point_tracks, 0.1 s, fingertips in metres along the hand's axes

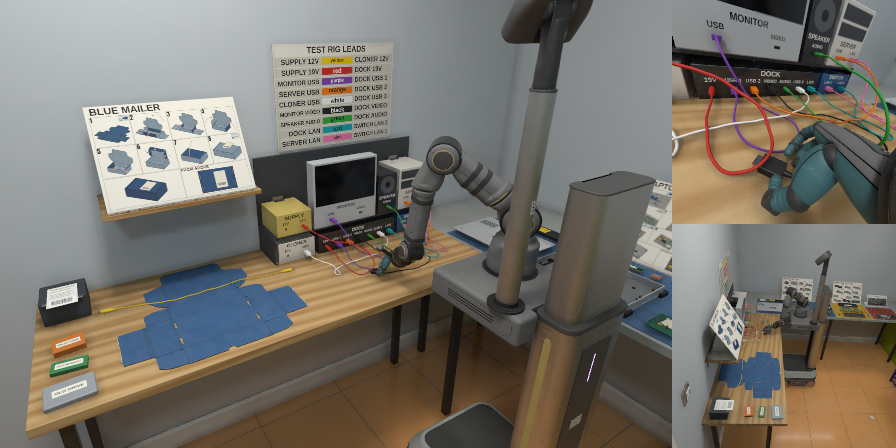R 145 162 1500, -55 69 47, 27 -38 88, 18, tips 14 18 91, 14 60 92, 5 37 62. Base. Camera 753, -1 -92 -40
0: (398.5, 246.8, 1.444)
1: (375.9, 272.6, 1.483)
2: (378.0, 267.4, 1.517)
3 thumb: (0.014, 0.018, 0.091)
4 index: (0.014, 0.060, 0.092)
5 middle: (0.005, 0.037, 0.062)
base: (0.000, 0.000, 0.000)

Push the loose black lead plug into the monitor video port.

0: (397.5, 249.8, 1.449)
1: (375.1, 275.4, 1.488)
2: (377.2, 270.1, 1.522)
4 index: (0.014, 0.061, 0.092)
5 middle: (0.005, 0.037, 0.061)
